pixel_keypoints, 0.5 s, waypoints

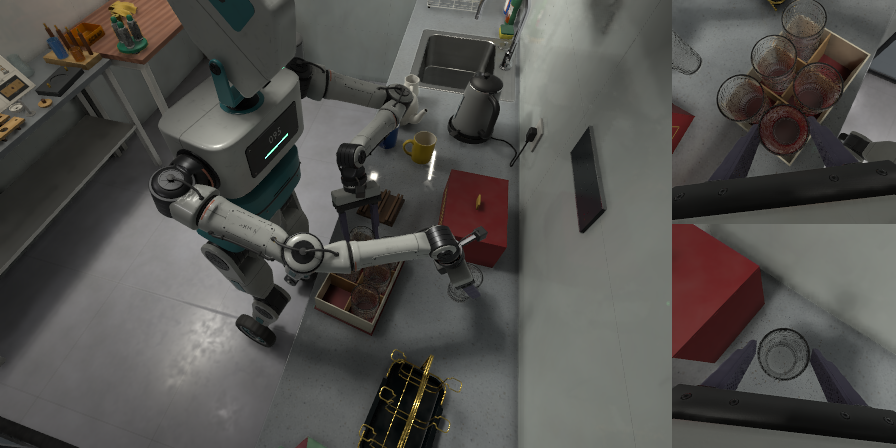R 362 148 997, 51 42 75, 19 80 -57, 89. L 76 43 1068, 14 84 52, -95 27 -17, 76. Base. Camera 1000, -1 -58 -81

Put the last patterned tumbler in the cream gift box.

R619555494624557489637599501 L520465495507526495541510496
